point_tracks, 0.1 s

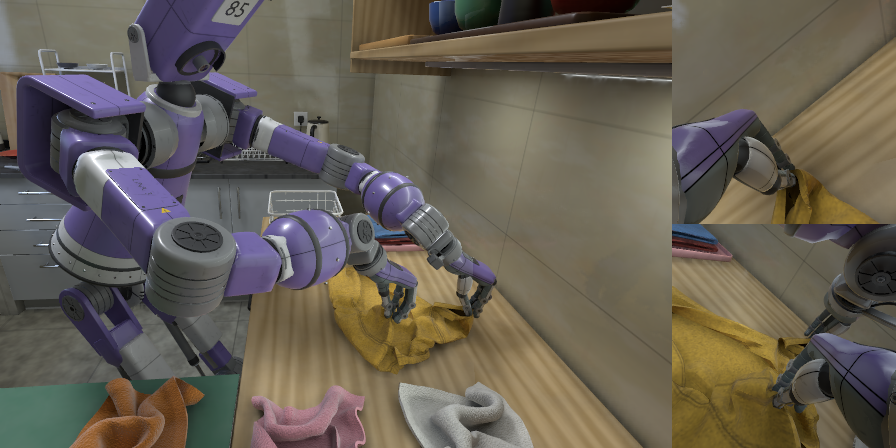R 113 179 802, -1 92 39, 94 -12 32, 0, tips 15 41 126, 23 53 126, 3 51 127, -13 47 122. L 292 184 824, 6 92 38, -100 6 3, 0, tips 15 -38 125, 20 -50 126, 3 -47 126, -13 -47 122. Base. Camera 528, 4 -92 -38
0: (394.1, 258.2, 0.755)
1: (385.6, 310.7, 0.799)
2: (394.3, 308.8, 0.805)
3: (0.015, 0.041, 0.126)
4: (0.023, 0.053, 0.126)
5: (0.003, 0.051, 0.127)
6: (-0.013, 0.047, 0.122)
10: (477.0, 259.6, 0.778)
11: (467.9, 310.0, 0.824)
12: (477.4, 309.5, 0.824)
13: (0.015, -0.038, 0.125)
14: (0.020, -0.050, 0.126)
15: (0.003, -0.047, 0.126)
16: (-0.013, -0.047, 0.122)
base: (0.000, 0.000, 0.000)

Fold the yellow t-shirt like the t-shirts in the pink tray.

0: (394.1, 258.0, 0.755)
1: (385.6, 310.5, 0.798)
2: (394.3, 308.6, 0.805)
3: (0.017, 0.069, 0.115)
4: (0.020, 0.039, 0.120)
5: (0.005, 0.041, 0.122)
10: (477.0, 259.6, 0.778)
11: (467.8, 310.0, 0.824)
12: (477.5, 309.5, 0.823)
13: (0.017, -0.061, 0.115)
14: (0.020, -0.038, 0.121)
15: (0.005, -0.040, 0.122)
